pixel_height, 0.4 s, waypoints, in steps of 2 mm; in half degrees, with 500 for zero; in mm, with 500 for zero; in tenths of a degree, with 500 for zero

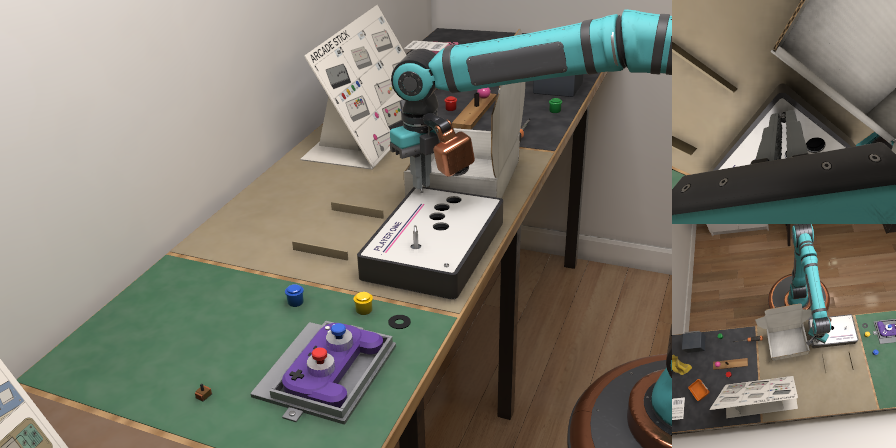R 112 747 1463, 0 100 0, 89 0 45, 8. Base. Camera 1680, -4 49 87, 100 8 0

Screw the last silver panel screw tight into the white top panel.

R421182463500500500492 B500500500
